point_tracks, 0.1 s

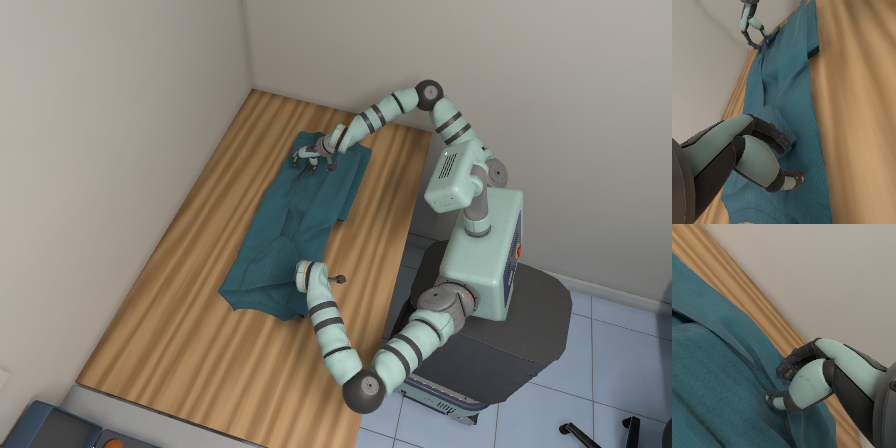R -104 -185 1535, -15 53 84, -95 -32 4, 26, tips 13 21 104, 18 59 105, 4 60 105. L -83 167 1320, -1 63 78, 37 72 -58, 35, tips 12 -16 104, 18 -63 105, 3 -63 105. Base. Camera 2061, 5 -55 -83
0: (307.2, 142.9, 1.435)
1: (310.2, 169.3, 1.534)
2: (297.2, 165.0, 1.536)
3: (0.013, 0.021, 0.104)
4: (0.018, 0.059, 0.105)
5: (0.004, 0.060, 0.105)
10: (304.2, 257.5, 1.227)
11: (309.1, 289.4, 1.304)
12: (302.7, 274.1, 1.336)
13: (0.012, -0.016, 0.104)
14: (0.018, -0.063, 0.105)
15: (0.003, -0.063, 0.105)
base: (0.000, 0.000, 0.000)

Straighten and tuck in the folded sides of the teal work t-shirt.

0: (307.4, 144.6, 1.441)
1: (311.0, 171.1, 1.541)
2: (296.9, 166.4, 1.543)
3: (0.013, 0.018, 0.105)
4: (0.018, 0.060, 0.105)
5: (0.003, 0.061, 0.105)
10: (304.2, 257.4, 1.227)
11: (309.1, 289.4, 1.304)
12: (302.7, 274.0, 1.336)
15: (0.004, -0.063, 0.105)
